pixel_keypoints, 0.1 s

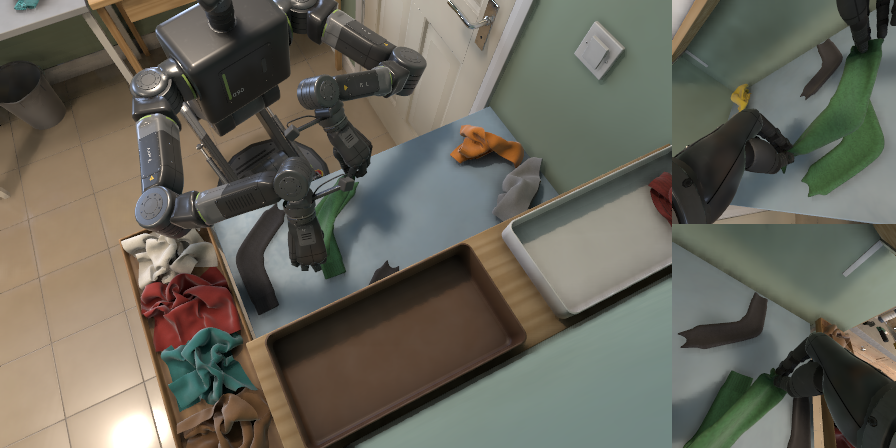R -41 78 951, 3 38 92, 20 90 -38, 0, tips 15 38 125, 20 52 126, 8 50 127, -12 47 122, -28 49 109. L 35 -127 1038, 5 42 91, -71 -62 33, 0, tips 15 -38 125, 20 -52 126, 5 -51 126, -12 -47 122, -28 -49 109. Base. Camera 1043, -3 -40 -92

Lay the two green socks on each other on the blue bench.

R477523500t504534484i500482492m497488494r500500500l500500500 L512380500509417501517427499t504466484i499521491m500509495r500499500l500500500 B484495495
